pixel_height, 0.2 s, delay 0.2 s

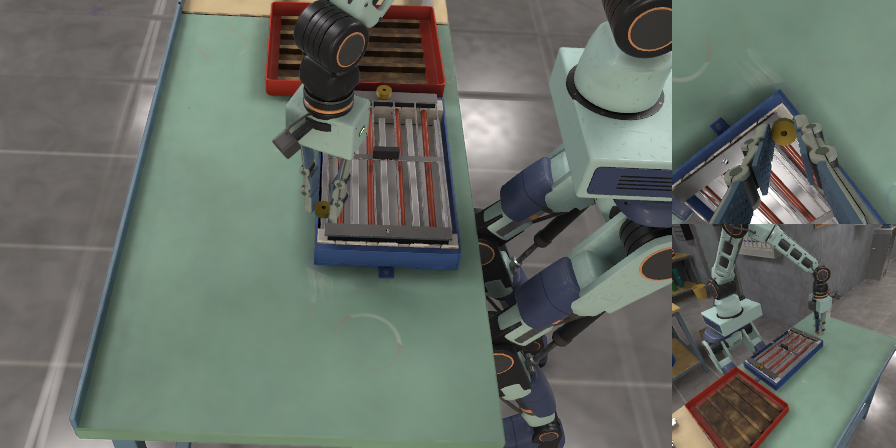R 17 830 774, 0 100 -1, -92 0 40, 24. Base. Camera 941, 3 75 66, 100 -4 0

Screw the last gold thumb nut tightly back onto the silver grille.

R343198116500391500490 B500500500
